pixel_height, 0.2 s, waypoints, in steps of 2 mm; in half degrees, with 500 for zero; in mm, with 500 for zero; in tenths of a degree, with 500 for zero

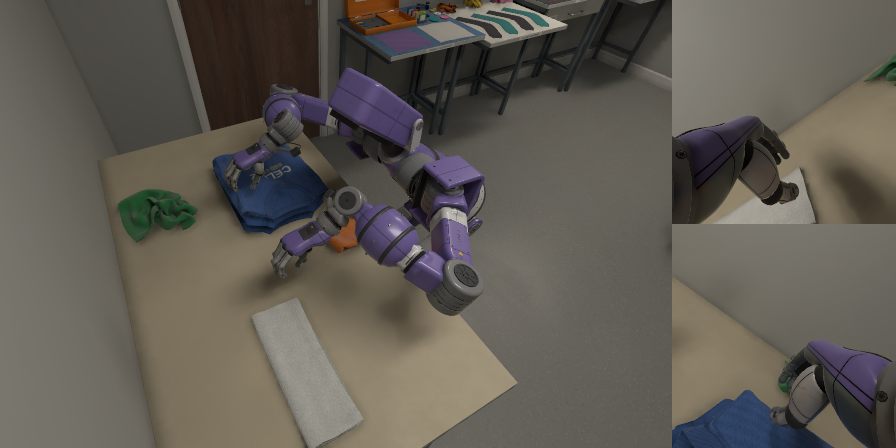R -260 764 868, -27 95 -14, -83 -31 -46, 36, tips 14 22 124, 21 72 125, 4 73 125, -13 73 122. L -102 763 578, -27 95 -14, 83 31 45, 36, tips 15 -21 125, 21 -73 126, 4 -73 126, -13 -73 122. Base. Camera 1697, 1 73 69, 100 -2 0

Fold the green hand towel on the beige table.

R243186466500500501499t500500500i500500500m500500500r500500500 L288264467500500500499t500498500i500500500m500501500r500501500 B502464500
